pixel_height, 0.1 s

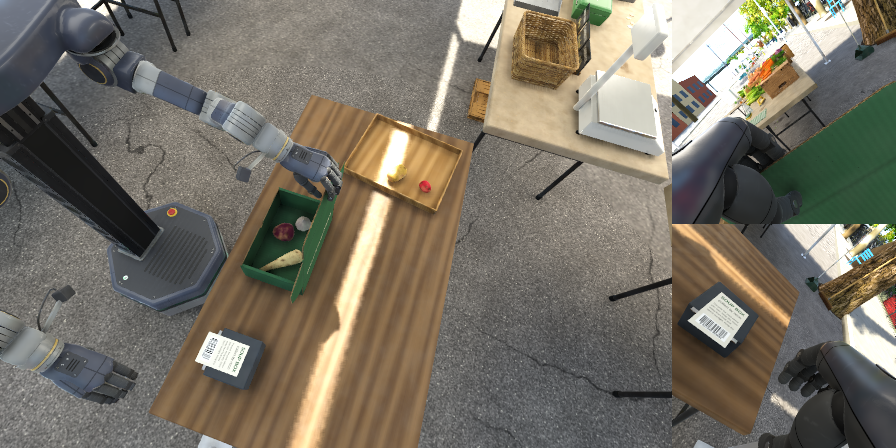R -411 823 35, 5 99 -13, 94 -10 -34, 54, tips 15 13 125, 21 82 125, 4 83 125, -12 83 122, -27 84 109. L 22 691 418, 37 92 -13, -87 39 29, 18, tips 15 -31 124, 21 -63 125, 4 -63 125, -12 -62 122, -28 -64 109. Base. Camera 1015, 6 90 44, 100 -7 0

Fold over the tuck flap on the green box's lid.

R127367194498507506501t500499500i500500501m499500500r500498500l500499500 L323194321500500499494t500498501i500503500m500505500r500505500l500505500 B500500500
